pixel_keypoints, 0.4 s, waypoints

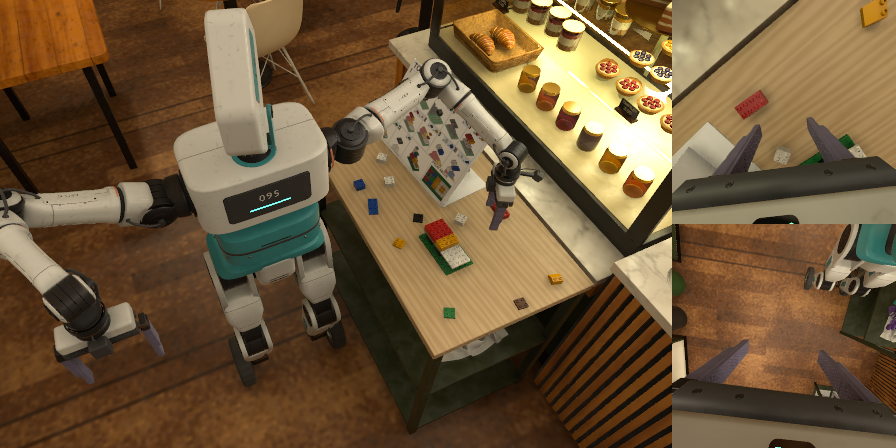R -421 275 1049, 2 60 80, 92 -33 23, 128. L 482 -29 1630, 2 60 80, -6 80 -60, 84. Base. Camera 2146, -2 -60 -80

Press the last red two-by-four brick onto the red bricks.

R267665500 L674425526674481526656446523 B500500500
